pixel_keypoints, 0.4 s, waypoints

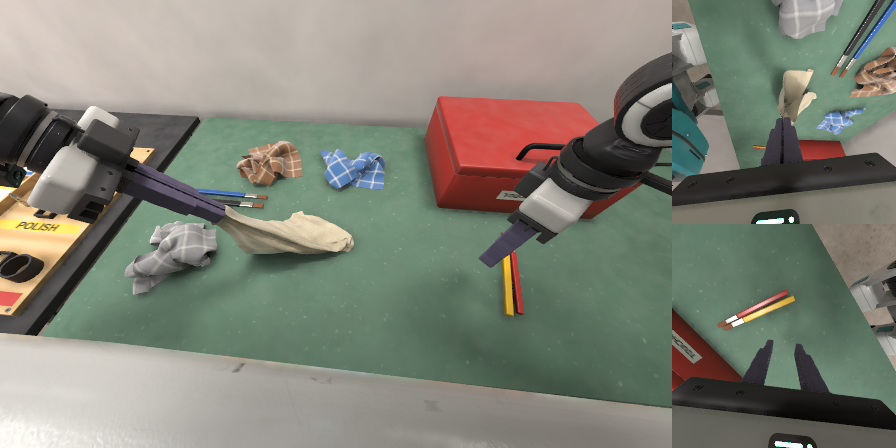R 280 46 408, 0 58 82, -78 51 -36, 40. L -190 -19 367, 57 36 74, -24 -79 57, 2. Base. Head 6 54. Camera 1271, 0 -58 -81

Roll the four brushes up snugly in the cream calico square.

R710472500 L277428501374482497374494504 B500500500
